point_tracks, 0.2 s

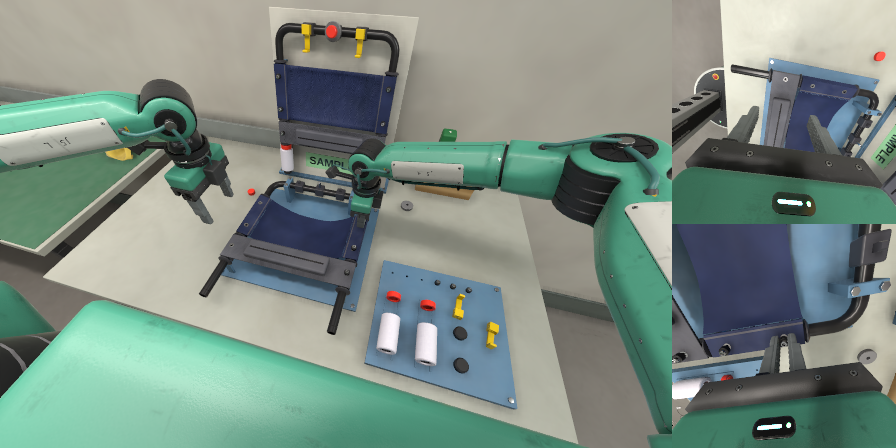R 72 -9 719, 0 63 78, 27 -75 61, 12. L -257 -42 553, 0 63 78, 27 -75 61, 72. Base. Head 15 51. Camera 1452, 0 -63 -78
0: (364.3, 188.5, 0.626)
1: (359.4, 224.1, 0.709)
2: (361.7, 215.6, 0.729)
10: (192.7, 157.6, 0.459)
11: (227.6, 189.3, 0.581)
12: (204.2, 219.1, 0.525)
base: (0.000, 0.000, 0.000)
head: (0.262, 0.885)

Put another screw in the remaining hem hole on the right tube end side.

0: (364.4, 188.4, 0.626)
1: (359.1, 225.5, 0.706)
2: (362.2, 214.2, 0.732)
10: (192.9, 157.5, 0.460)
11: (227.7, 189.2, 0.581)
12: (204.3, 219.0, 0.525)
